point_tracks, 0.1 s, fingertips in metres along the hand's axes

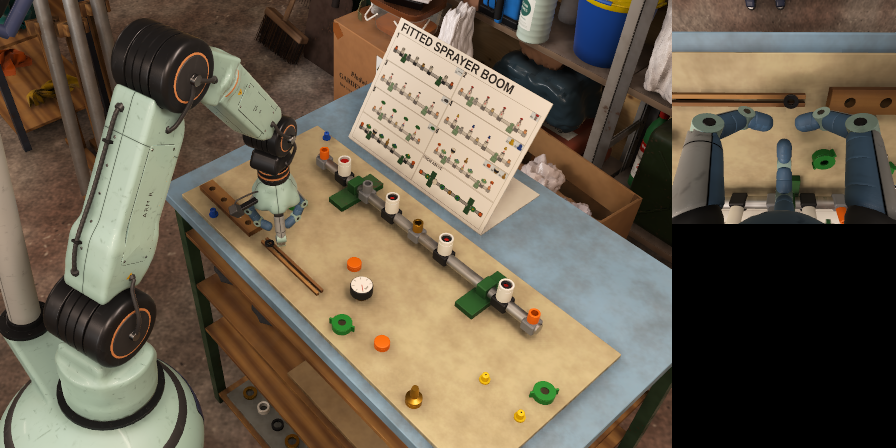R -114 15 1469, 1 70 71, -18 -70 69, 28, tips 0 -22 133, 19 11 132, -19 12 133. Base. Camera 1104, 0 -70 -71
0: (274.0, 186.4, 1.384)
1: (279.5, 239.4, 1.453)
2: (276.5, 222.3, 1.486)
3 thumb: (0.000, -0.022, 0.133)
4 index: (0.019, 0.011, 0.132)
5 middle: (-0.019, 0.012, 0.133)
base: (0.000, 0.000, 0.000)

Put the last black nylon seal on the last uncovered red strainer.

0: (265.2, 189.2, 1.383)
1: (270.7, 242.3, 1.452)
2: (267.9, 225.0, 1.485)
4 index: (0.018, 0.011, 0.132)
5 middle: (-0.019, 0.011, 0.133)
